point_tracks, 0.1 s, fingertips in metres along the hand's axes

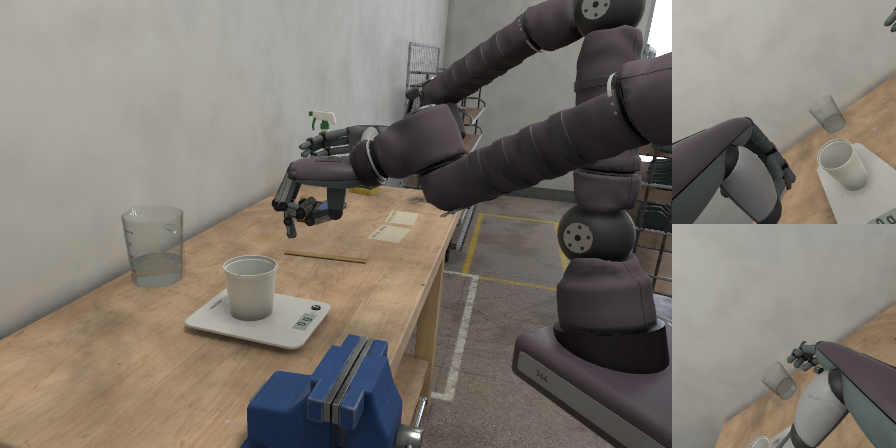R -14 -134 1024, -72 47 -52, -67 -24 70, 114, tips 15 -37 130, 21 121 133, 4 122 133, -13 123 128, -29 120 112. L -64 10 792, -43 81 39, 85 51 -12, 0, tips 22 -47 90, 16 -42 141, 6 -35 80, -9 -32 70, -22 -31 63. Camera 466, 3 -95 -31
0: (369.7, 131.6, 1.086)
1: (351.4, 160.0, 0.977)
2: (306.1, 149.6, 1.071)
3 thumb: (0.015, -0.037, 0.130)
4 index: (0.021, 0.121, 0.133)
5 middle: (0.004, 0.122, 0.133)
6 ring: (-0.013, 0.123, 0.128)
7 little: (-0.029, 0.120, 0.112)
10: (326.6, 161.1, 0.744)
11: (298.5, 232.7, 0.791)
12: (287.3, 225.9, 0.793)
13 thumb: (0.022, -0.047, 0.090)
14 index: (0.016, -0.042, 0.141)
15 middle: (0.006, -0.035, 0.080)
16 ring: (-0.009, -0.032, 0.070)
17 little: (-0.022, -0.031, 0.063)

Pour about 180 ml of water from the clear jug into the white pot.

0: (341.3, 148.0, 1.115)
1: (319.5, 175.8, 1.005)
2: (278.6, 163.9, 1.100)
3 thumb: (0.015, -0.037, 0.129)
4 index: (0.021, 0.122, 0.133)
5 middle: (0.004, 0.123, 0.133)
7 little: (-0.029, 0.124, 0.110)
10: (325.4, 157.9, 0.738)
11: (297.1, 230.3, 0.784)
12: (285.8, 223.5, 0.786)
14 index: (0.015, -0.042, 0.141)
